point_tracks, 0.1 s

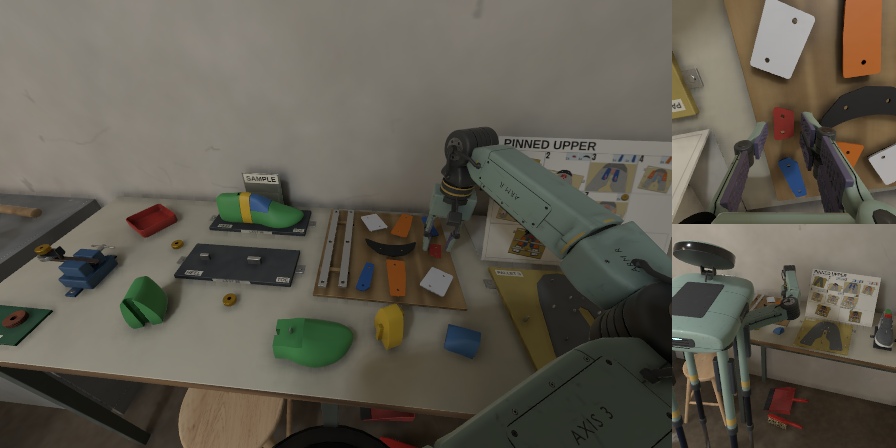R 254 44 645, 0 77 63, -96 -18 23, 41. Base. Camera 489, 0 -77 -63
0: (450.7, 201.0, 0.569)
1: (450.2, 243.3, 0.638)
2: (424.4, 238.4, 0.652)
base: (0.000, 0.000, 0.000)

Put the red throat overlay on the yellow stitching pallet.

0: (449.4, 206.0, 0.576)
1: (449.3, 247.3, 0.645)
2: (423.8, 242.5, 0.659)
